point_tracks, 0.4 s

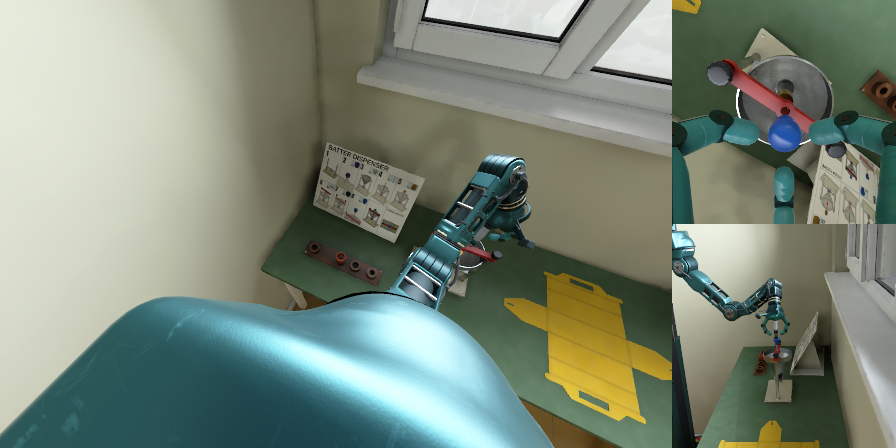R 411 33 650, 0 53 85, -94 -28 18, 47, tips 0 -32 136, 27 16 136, -27 16 136. Base. Camera 875, 0 -53 -85
0: (502.7, 210.4, 0.548)
1: (488.9, 237.7, 0.644)
2: (464.6, 230.9, 0.656)
3: (0.000, -0.032, 0.136)
4: (0.027, 0.016, 0.136)
5: (-0.027, 0.016, 0.136)
base: (0.000, 0.000, 0.000)

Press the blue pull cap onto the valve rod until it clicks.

0: (539.5, 224.2, 0.484)
1: (518.1, 252.2, 0.580)
2: (490.5, 244.5, 0.592)
4: (0.028, 0.016, 0.136)
5: (-0.028, 0.016, 0.135)
